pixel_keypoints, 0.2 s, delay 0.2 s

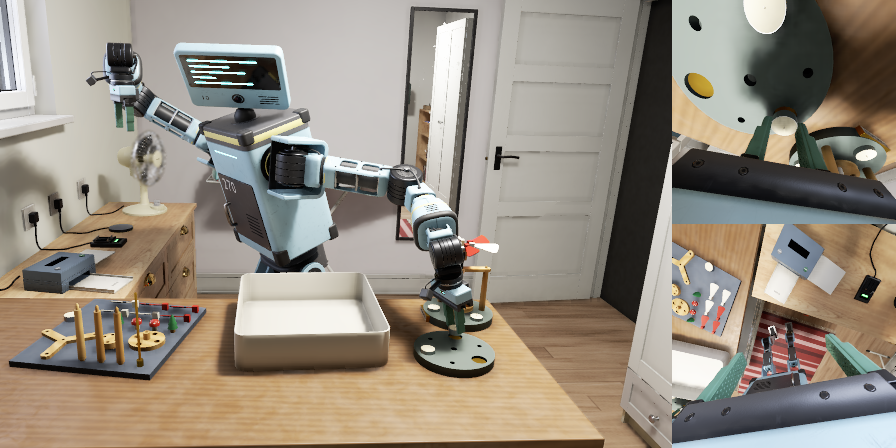R -651 -304 1681, -3 96 27, -58 -24 78, 110. L 307 259 1399, 19 91 36, -41 -26 87, 33. Base. Camera 666, 3 -96 -27

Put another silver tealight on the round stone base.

R287292500 L612592503612647500624658505 B500500500
